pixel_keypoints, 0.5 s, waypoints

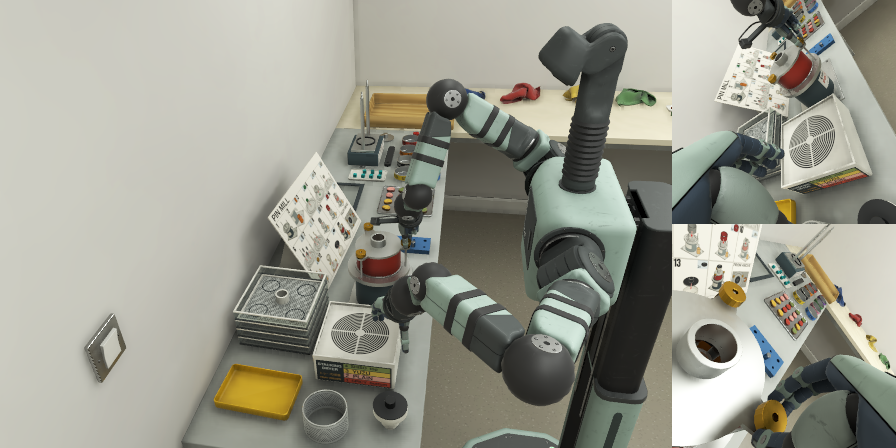R 193 47 1558, 6 83 55, 19 -56 81, 20, tips 13 22 104, 20 55 105, 5 54 105, -8 34 53. L 120 218 1159, 5 83 55, 31 51 -80, 81, tips 13 11 103, 18 -89 104, 3 -90 105, -11 -90 102. Base. Camera 1118, -5 -83 -55

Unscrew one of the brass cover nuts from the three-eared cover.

R569468501572526507565522495t501518495i499492497m500492497r500500497 L558589500568683500548634500t500499500i500500500m500500500r500500500 B500500500
